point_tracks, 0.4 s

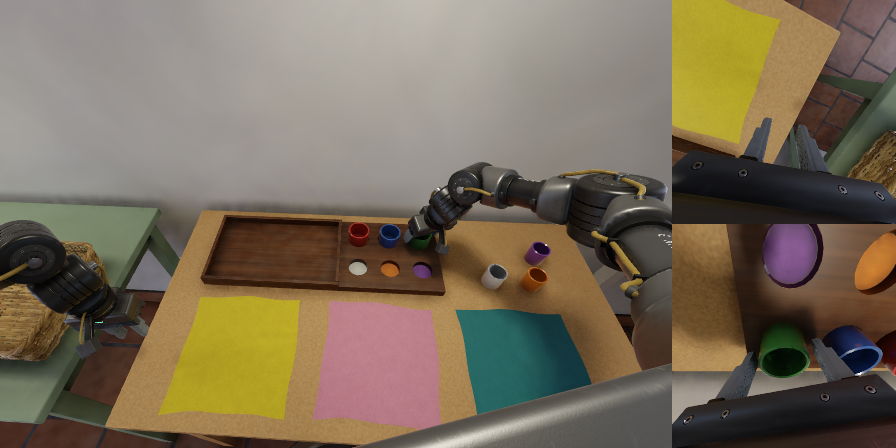R 247 33 901, -8 38 92, -97 20 -16, 75. L -438 230 661, 0 64 77, -99 10 -8, 35. Base. Head -12 50. Camera 1546, 0 -64 -77
0: (434.7, 218.1, 0.791)
1: (434.2, 231.0, 0.909)
2: (404.2, 237.6, 0.893)
10: (98.4, 305.7, 0.569)
11: (118.1, 331.6, 0.659)
12: (144.7, 328.5, 0.663)
base: (0.000, 0.000, 0.000)
head: (-0.210, 0.872)

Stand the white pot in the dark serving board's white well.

0: (453.4, 212.0, 0.743)
1: (450.9, 226.9, 0.860)
2: (419.0, 232.9, 0.846)
10: (98.3, 305.8, 0.569)
11: (118.0, 331.7, 0.659)
12: (144.6, 328.5, 0.663)
